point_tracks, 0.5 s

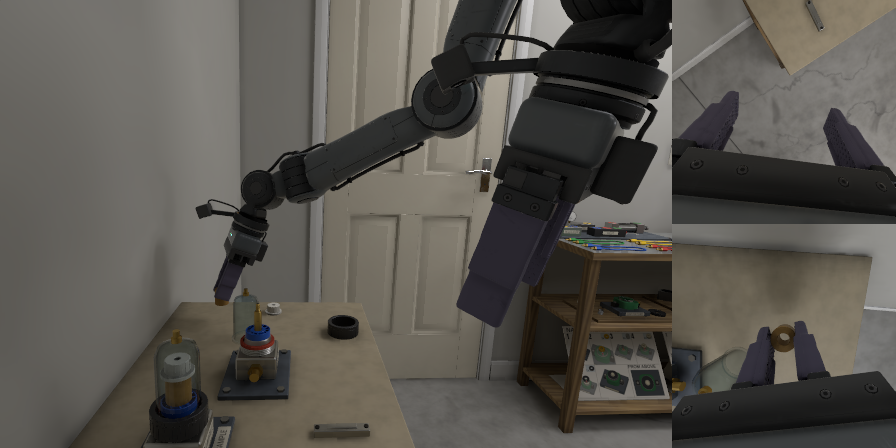R -218 128 768, -39 92 5, -34 -20 92, 25. L 125 41 292, -24 91 33, 61 -12 78, 94. Base. Camera 344, 4 -98 -19
0: (245.5, 232.0, 0.762)
1: (223.0, 293.2, 0.747)
2: (221.2, 285.2, 0.789)
10: (577.4, 115.2, 0.252)
11: (524.7, 263.6, 0.336)
12: (480.7, 301.0, 0.247)
base: (0.000, 0.000, 0.000)

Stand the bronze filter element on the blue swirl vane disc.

0: (258.9, 200.8, 0.686)
1: (234.0, 268.1, 0.673)
2: (231.3, 261.3, 0.710)
10: (577.6, 115.2, 0.252)
11: (524.8, 263.7, 0.336)
12: (480.6, 300.9, 0.247)
